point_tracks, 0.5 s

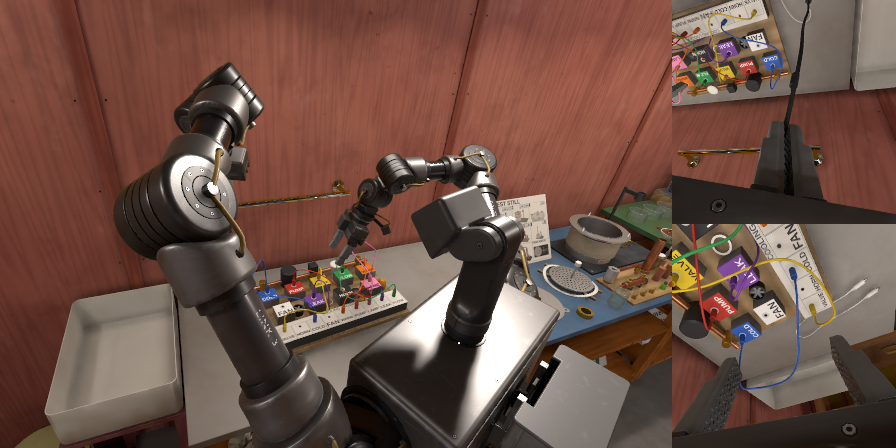R 2 82 1087, -50 79 36, 20 51 -84, 77. L -233 -63 800, -6 58 82, -100 -8 -2, 3. Camera 922, 7 -86 -51
0: (357.3, 218.5, 1.044)
1: (332.6, 242.3, 1.127)
2: (339.2, 261.4, 1.046)
10: (214.1, 152.0, 0.702)
11: (220.0, 192.7, 0.799)
12: (230.8, 193.6, 0.800)

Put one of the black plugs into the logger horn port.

0: (323.1, 244.2, 0.962)
1: (308.8, 263.6, 1.075)
2: (305.3, 294.3, 0.963)
10: (242.3, 143.8, 0.748)
11: (245.4, 183.7, 0.845)
12: (254.5, 184.3, 0.846)
